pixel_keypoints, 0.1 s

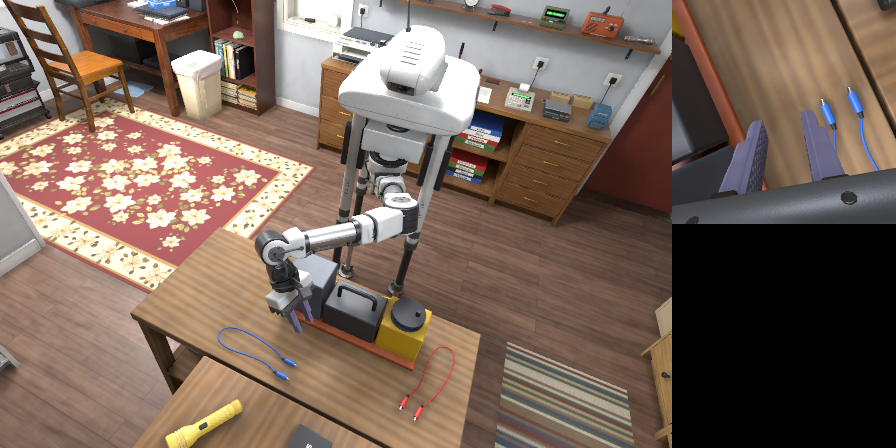R -81 243 934, 26 85 45, -60 51 -62, 30. Base. Camera 1807, 9 -73 -68

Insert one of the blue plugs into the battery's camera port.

R439620512462661515451683513 B500500500
